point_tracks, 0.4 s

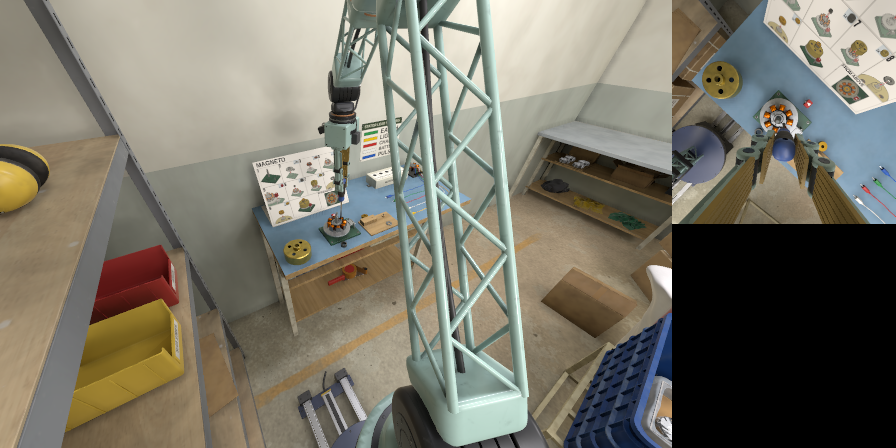R 21 -161 962, 0 77 64, 42 -58 70, 31. Base. Camera 745, 0 -77 -64
0: (340.9, 153.2, 0.885)
1: (337.8, 185.2, 0.944)
2: (342.9, 179.3, 0.979)
base: (0.000, 0.000, 0.000)

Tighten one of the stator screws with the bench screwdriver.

0: (341.1, 153.4, 0.886)
1: (338.3, 183.0, 0.959)
2: (343.0, 181.7, 0.966)
